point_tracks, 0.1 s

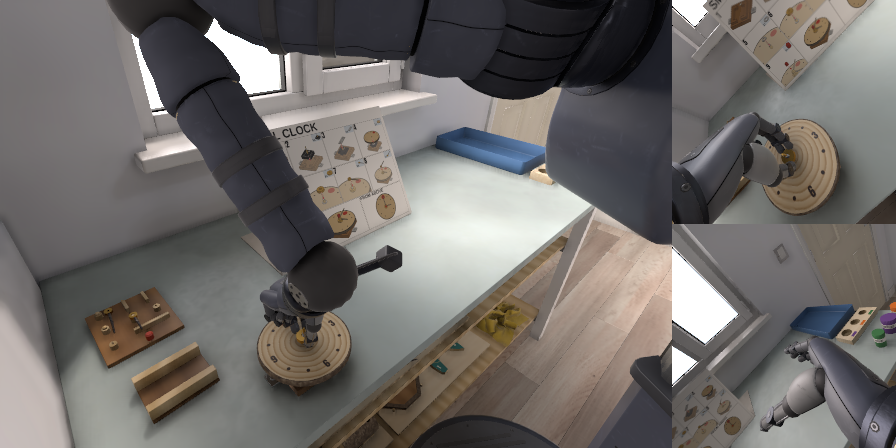R 554 -213 806, -93 14 35, 25 -48 84, 96, tips 15 -12 123, 21 106 124, 4 106 125, -13 107 122, -28 104 102. L -49 167 564, 0 85 53, 47 46 -75, 17, tips 14 -30 124, 24 -61 126, 6 -63 125, -10 -40 65, -21 -39 59. Base. Camera 497, 0 -85 -52
0: (650.4, 114.2, 0.763)
1: (593.1, 134.2, 0.757)
2: (575.9, 121.0, 0.855)
3: (0.015, -0.012, 0.123)
4: (0.021, 0.106, 0.124)
5: (0.004, 0.106, 0.125)
6: (-0.013, 0.107, 0.122)
7: (-0.028, 0.104, 0.102)
10: (299.2, 270.2, 0.500)
11: (308.3, 338.8, 0.550)
12: (298.6, 322.4, 0.578)
13: (0.014, -0.030, 0.124)
14: (0.024, -0.061, 0.126)
15: (0.006, -0.063, 0.125)
16: (-0.010, -0.040, 0.065)
17: (-0.021, -0.039, 0.059)
base: (0.000, 0.000, 0.000)

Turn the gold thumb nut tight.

0: (650.4, 114.1, 0.763)
1: (593.1, 134.2, 0.757)
2: (575.8, 120.9, 0.854)
10: (298.9, 270.3, 0.501)
11: (304.0, 335.8, 0.555)
12: (302.3, 325.3, 0.573)
13: (0.016, -0.045, 0.120)
14: (0.023, -0.056, 0.124)
15: (0.006, -0.057, 0.122)
16: (-0.010, -0.040, 0.062)
17: (-0.021, -0.040, 0.056)
